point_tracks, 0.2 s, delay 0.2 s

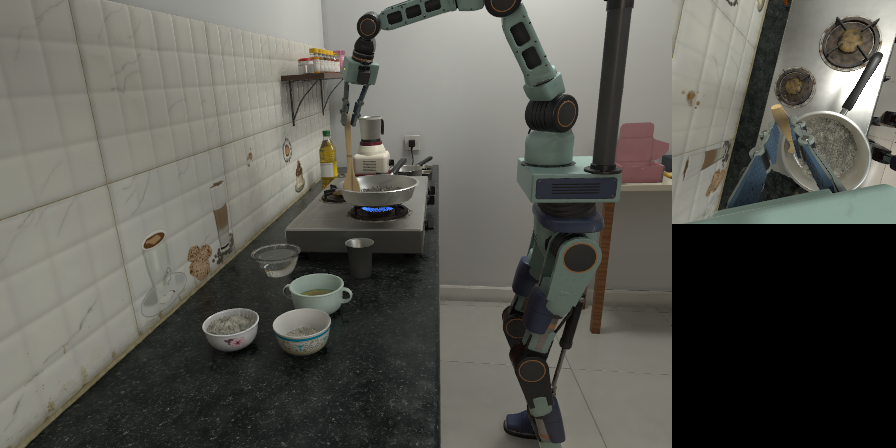R 41 -331 1470, -19 81 55, 95 1 32, 20. Base. Camera 501, -6 -95 -29
0: (356.5, 80.1, 1.404)
1: (342.1, 117.1, 1.463)
2: (354.2, 118.1, 1.476)
base: (0.000, 0.000, 0.000)

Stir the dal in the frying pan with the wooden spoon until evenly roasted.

0: (357.8, 77.4, 1.421)
1: (347.6, 112.4, 1.498)
2: (353.2, 112.1, 1.505)
